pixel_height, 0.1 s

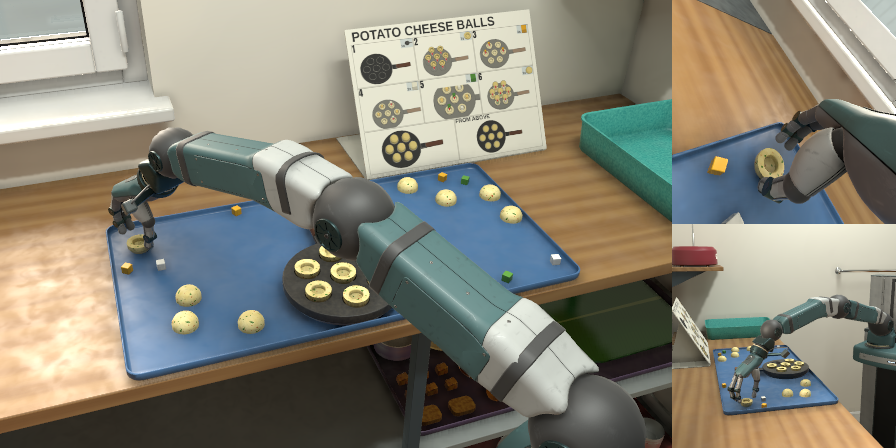R -337 735 1029, -4 100 4, -74 -5 67, 49, tips 15 15 124, 24 78 125, 7 79 125. Base. Camera 775, 0 57 82, 100 -1 0

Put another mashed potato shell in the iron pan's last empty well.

R137238028500500500501t500499500i500501500m500500500 B500500500
